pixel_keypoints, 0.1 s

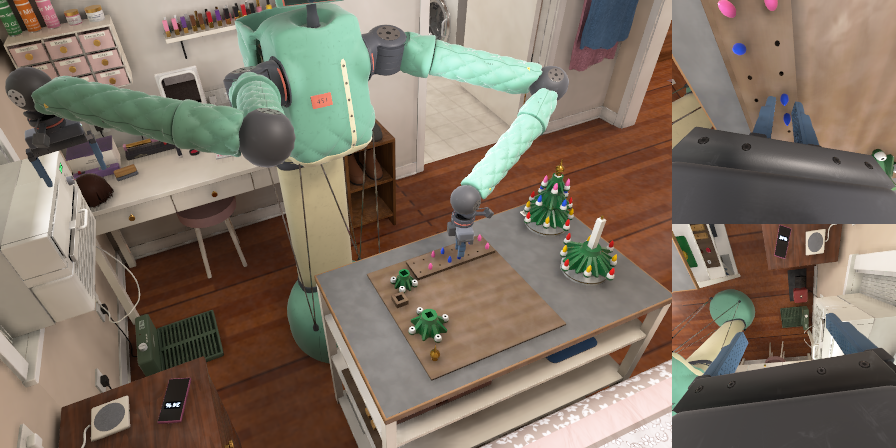R -611 -121 1123, 9 75 65, -88 37 -31, 110. L 407 85 1570, 9 75 65, 1 65 -76, 24. Base. Camera 1977, -9 -76 -65

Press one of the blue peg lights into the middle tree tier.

R217354500 L624502506 B500500500
